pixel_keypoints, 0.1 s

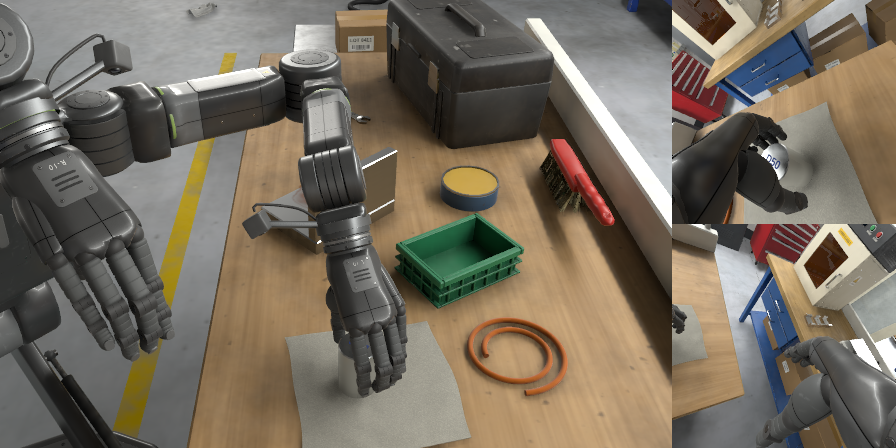R -188 64 607, 0 81 58, 73 40 -55, 96, tips 15 -12 123, 21 106 124, 4 106 125, -13 107 122, -28 104 102. L 22 165 860, 0 82 58, -37 -54 76, 75, tips 15 -1 125, 22 -92 126, 4 -92 126, -13 -92 122, -27 -90 109. Camera 1503, 0 -81 -58

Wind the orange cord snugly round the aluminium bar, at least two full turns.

R255432500248565500322656500 L521561482505641482535716484t500500500i500500500m500500500r500500500l499496498
